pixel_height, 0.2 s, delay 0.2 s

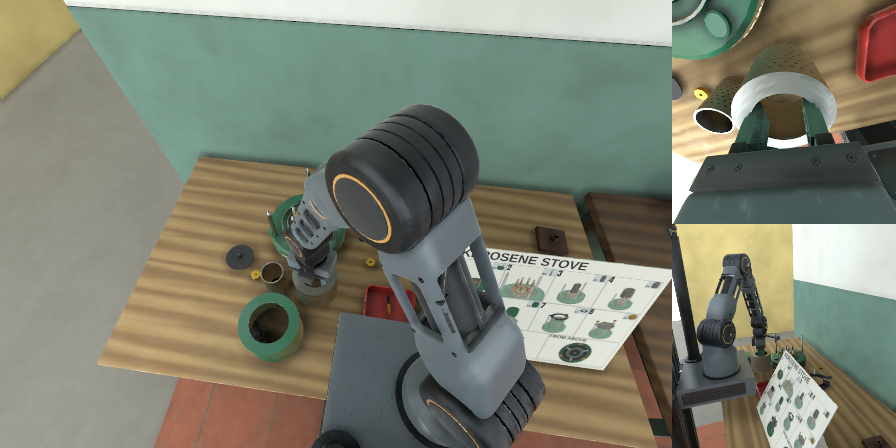R -50 689 283, 1 100 0, 95 -1 -32, 43. Base. Head 9 58. Camera 820, 0 85 52, 100 0 0

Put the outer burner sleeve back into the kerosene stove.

R310245223500490500503 B500500500
